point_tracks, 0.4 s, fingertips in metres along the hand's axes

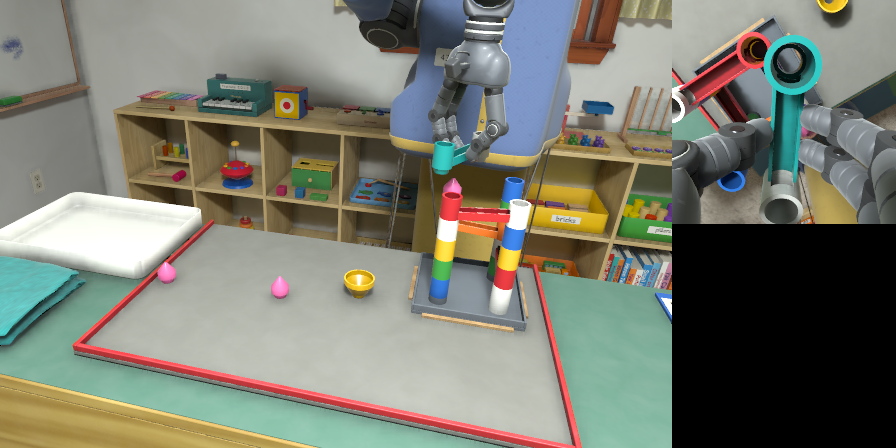R 224 -134 849, -5 89 46, -65 -37 66, 18, tips 0 -19 176, 15 21 177, -15 21 178. Base. Camera 548, 3 -90 -44
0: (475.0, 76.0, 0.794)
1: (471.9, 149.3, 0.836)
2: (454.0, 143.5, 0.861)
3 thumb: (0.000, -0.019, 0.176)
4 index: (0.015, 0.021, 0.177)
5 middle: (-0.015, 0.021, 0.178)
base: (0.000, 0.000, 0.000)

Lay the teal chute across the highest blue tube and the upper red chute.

0: (521.9, 70.3, 0.767)
1: (513.1, 144.5, 0.818)
2: (499.0, 142.4, 0.825)
3 thumb: (0.000, 0.005, 0.164)
4 index: (0.015, 0.003, 0.171)
5 middle: (-0.015, 0.003, 0.171)
